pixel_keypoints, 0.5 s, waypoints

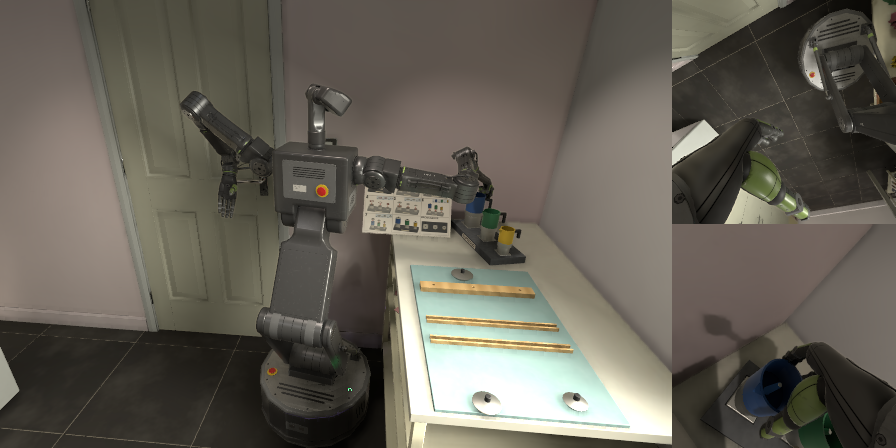R 630 -122 1755, -2 90 43, 97 -9 23, 94, tips 15 -8 124, 24 101 125, 6 102 125, -10 40 65, -21 39 59. L -441 -80 1631, 11 67 -73, 21 -74 -64, 96, tips 15 12 123, 21 -106 124, 4 -106 125, -13 -107 122, -28 -104 102. Base. Camera 785, 2 -91 -42

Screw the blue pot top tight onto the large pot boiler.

R644411493628451489651448498t500500500i500500500m500501500r500500501l501500500 L396444500 B500500500
